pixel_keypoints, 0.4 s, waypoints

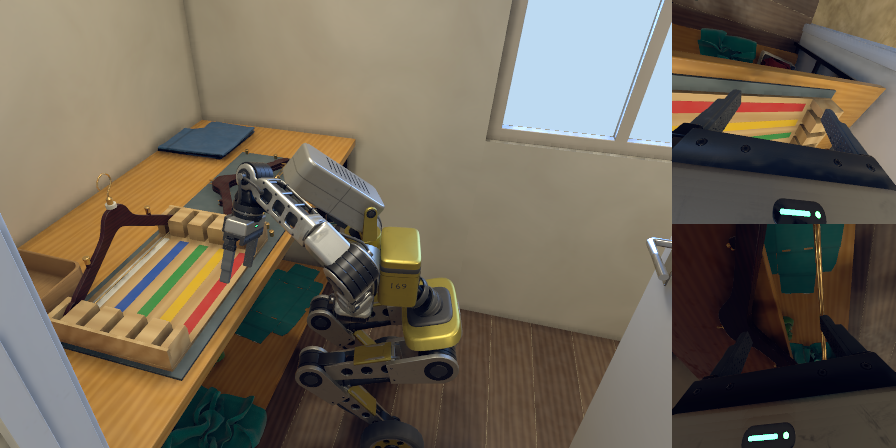R -319 135 1765, -21 77 60, 93 34 -11, 94. L -216 98 1044, -22 95 24, -21 19 -96, 110. Base. Camera 1166, 0 -83 -56

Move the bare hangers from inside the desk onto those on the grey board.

R382508521373543522400551514 L411488500
